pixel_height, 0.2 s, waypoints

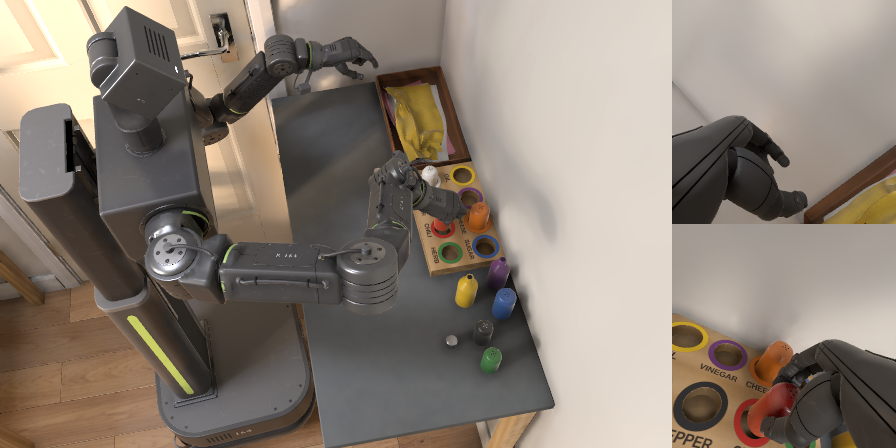R 153 1221 768, 8 99 15, 99 -7 -10, 28, tips 12 17 104, 20 57 105, 5 59 105, -8 36 47, -18 35 43. L 0 1115 1086, 60 79 12, -77 62 -15, 17, tips 12 -19 105, 13 -61 106, 5 -36 62, -8 -34 55, -18 -33 50. Base. Camera 1311, -5 85 52, 100 6 0

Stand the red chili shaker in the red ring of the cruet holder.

R443211087500500500485t501515497i499493498m500491497r500500500l500500500 L366069196500500500501t500500500i500499501m500500499r500500499l500500499 B500500500
